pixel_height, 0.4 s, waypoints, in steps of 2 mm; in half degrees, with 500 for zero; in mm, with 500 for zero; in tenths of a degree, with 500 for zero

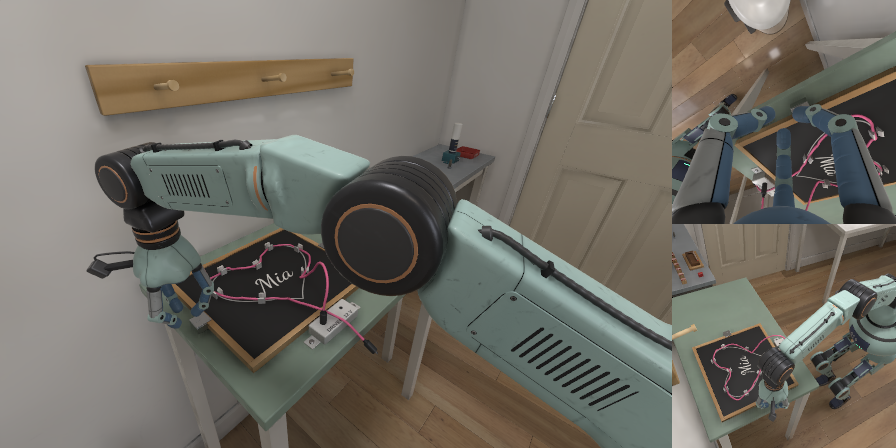R -252 417 405, 2 100 1, 19 -1 98, 24, tips 0 -20 147, 17 10 146, -17 10 147. Base. Camera 1271, 2 50 87, 100 -3 0

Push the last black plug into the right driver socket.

R254339427465529522500t500500500i500499500m499500500 B500500500
